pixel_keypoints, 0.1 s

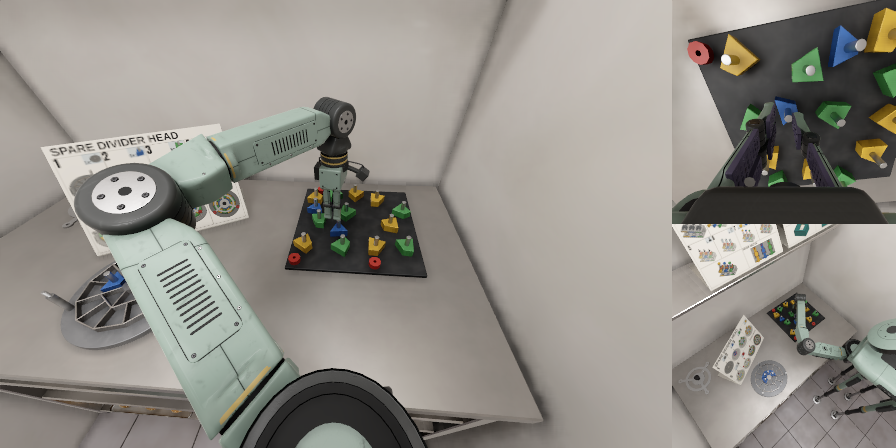R -5 -40 630, -1 73 68, 24 -66 71, 20. Base. Camera 508, 0 -73 -68

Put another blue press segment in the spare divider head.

R501426519499487518503474517 B500500500
